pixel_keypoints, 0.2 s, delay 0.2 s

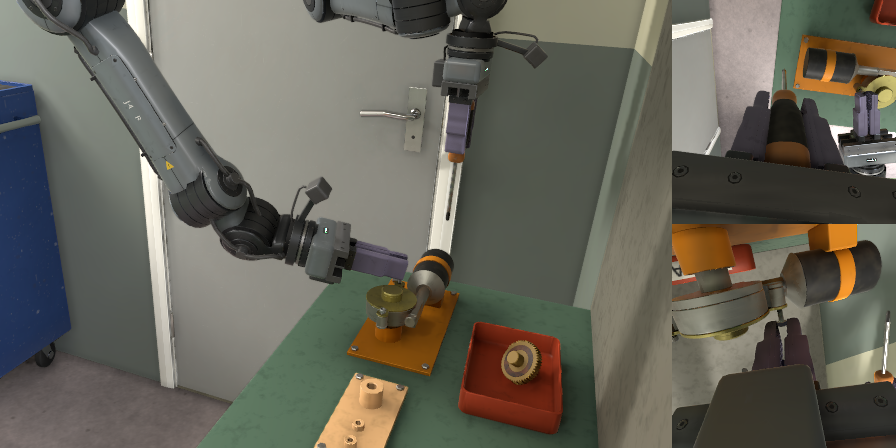R 84 57 806, 97 24 5, 5 -39 92, 8. L 181 -122 864, -4 91 40, -40 35 -85, 28. Base. Camera 461, 5 -92 -40

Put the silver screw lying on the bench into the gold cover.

R476533502560569504559559499 L631252500619378514622374486 B500500500
